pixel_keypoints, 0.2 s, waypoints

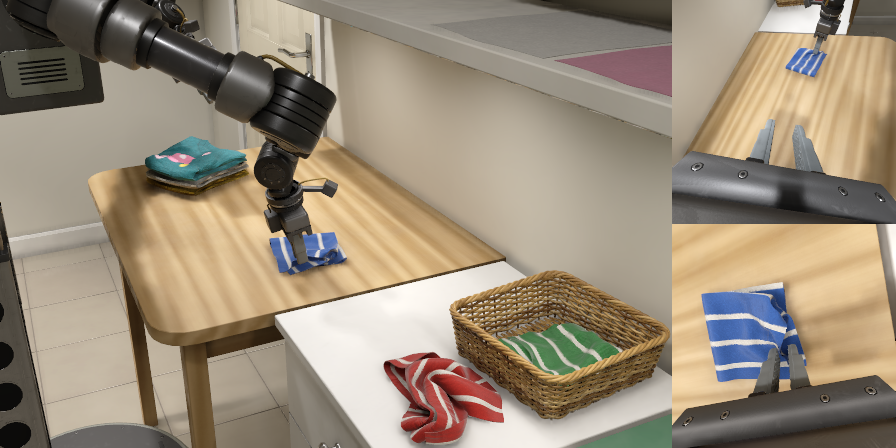R -70 58 1504, 17 80 57, 34 50 -80, 13. L -272 -294 1751, 57 81 -10, -79 52 -32, 26. Camera 691, -2 -91 -40

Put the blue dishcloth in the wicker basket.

R450453496 L350242500
